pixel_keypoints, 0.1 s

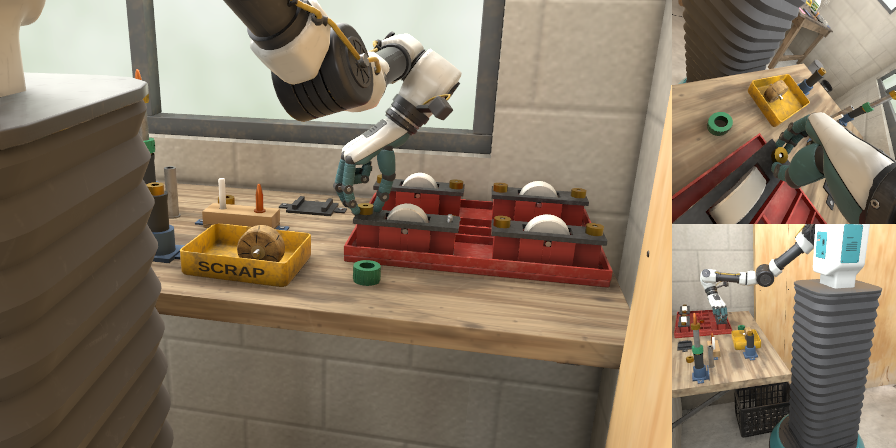R 48 -32 1056, -2 94 33, -99 4 -16, 20, tips 15 29 124, 24 65 126, 6 64 126, -10 41 66, -22 39 60. Base. Camera 406, 1 -94 -34

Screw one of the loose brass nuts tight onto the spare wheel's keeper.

R531360500537470498522470502t501509497i499494498m500495497r500500497l501500498 B500500500
